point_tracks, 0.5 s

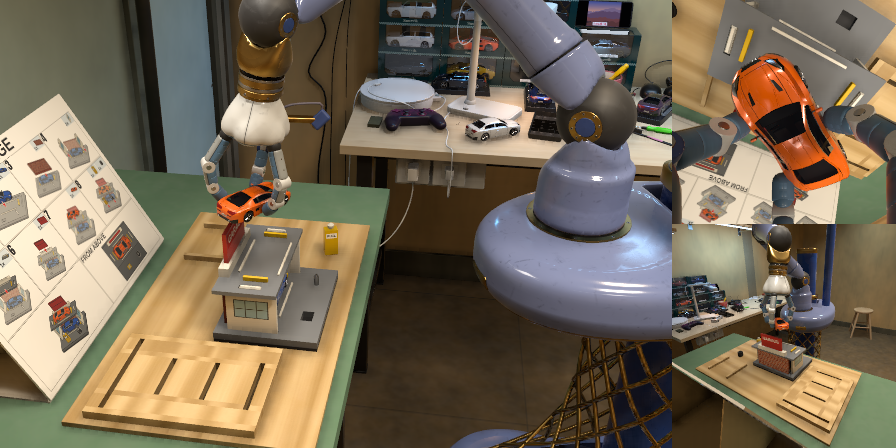R -124 -44 1070, -16 85 51, -22 47 -85, 58, tips 0 -35 146, 36 19 147, -31 17 146. Base. Camera 684, 0 -87 -49
0: (256.2, 113.1, 1.009)
1: (255.4, 180.0, 1.103)
2: (237.7, 204.3, 1.036)
3: (0.000, -0.035, 0.146)
4: (0.036, 0.019, 0.147)
5: (-0.031, 0.017, 0.146)
base: (0.000, 0.000, 0.000)

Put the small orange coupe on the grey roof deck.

0: (269.1, 128.3, 1.024)
1: (255.1, 197.8, 1.104)
2: (263.0, 218.3, 1.051)
3: (0.000, -0.034, 0.146)
4: (0.025, 0.015, 0.144)
5: (-0.024, 0.017, 0.144)
